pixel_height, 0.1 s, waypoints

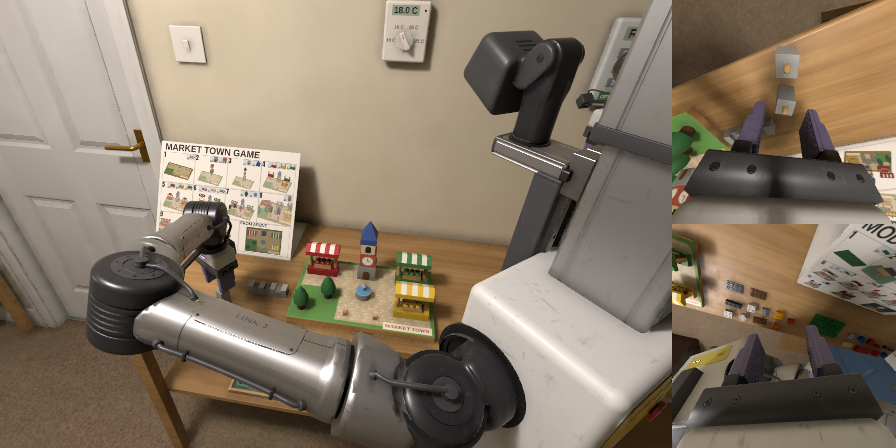R 542 308 689, 0 100 0, 94 0 33, 51. L -264 598 641, 0 100 0, -76 0 65, 44. Base. Camera 676, 1 56 83, 100 -1 0

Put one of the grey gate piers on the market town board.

R600161369 L221287053 B500500500
